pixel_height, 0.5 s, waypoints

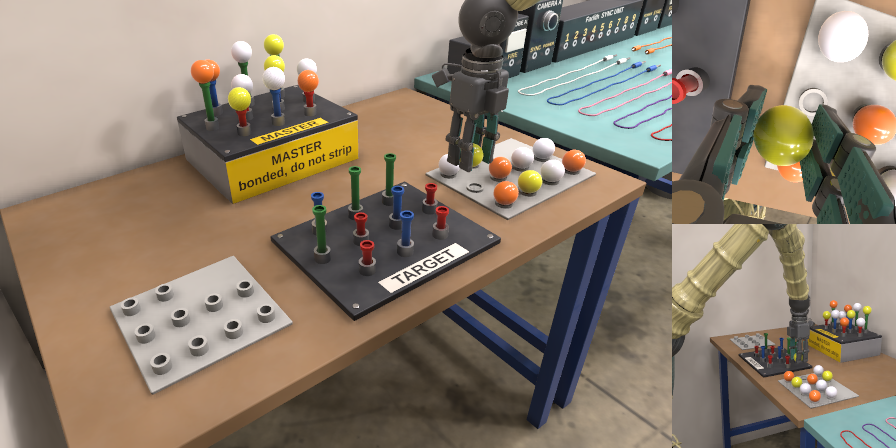R 223 427 838, -1 100 0, 83 0 56, 40. Camera 514, -2 56 83, 100 4 0

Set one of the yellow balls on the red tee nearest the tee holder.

R411176122500500500492
